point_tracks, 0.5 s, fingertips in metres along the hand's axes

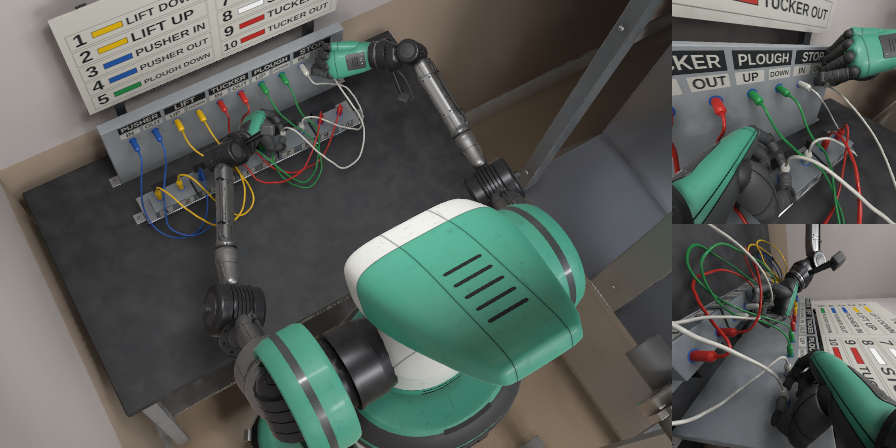R -30 -359 1625, -52 -30 80, -83 37 -41, 2, tips 19 34 106, 18 58 107, 7 46 62, -10 43 56, -22 42 50. L -116 -197 1639, 60 20 78, 20 90 -38, 2, tips 18 -34 107, 19 -57 108, 6 -45 63, -11 -43 56, -22 -42 51. Base. Camera 1492, 7 -40 -91
0: (350.7, 68.5, 1.529)
1: (325.8, 60.0, 1.629)
2: (317.3, 62.8, 1.620)
3 thumb: (0.019, 0.034, 0.106)
4 index: (0.018, 0.058, 0.107)
5 middle: (0.007, 0.046, 0.062)
6 ring: (-0.010, 0.043, 0.056)
7 little: (-0.022, 0.042, 0.050)
10: (246.0, 118.7, 1.545)
11: (283.9, 139.3, 1.635)
12: (282.2, 131.0, 1.643)
13 thumb: (0.018, -0.034, 0.107)
14 index: (0.019, -0.057, 0.108)
15 middle: (0.006, -0.045, 0.063)
16 ring: (-0.011, -0.043, 0.056)
17 little: (-0.022, -0.042, 0.051)
base: (0.000, 0.000, 0.000)

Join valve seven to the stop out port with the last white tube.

0: (350.0, 64.0, 1.527)
1: (326.4, 59.6, 1.631)
2: (316.9, 62.8, 1.621)
3 thumb: (0.019, 0.033, 0.106)
4 index: (0.018, 0.059, 0.107)
5 middle: (0.007, 0.045, 0.062)
10: (242.1, 121.1, 1.552)
11: (283.3, 140.1, 1.636)
12: (281.4, 130.9, 1.645)
13 thumb: (0.017, -0.032, 0.107)
14 index: (0.018, -0.062, 0.107)
15 middle: (0.006, -0.044, 0.070)
16 ring: (-0.010, -0.041, 0.064)
17 little: (-0.021, -0.039, 0.058)
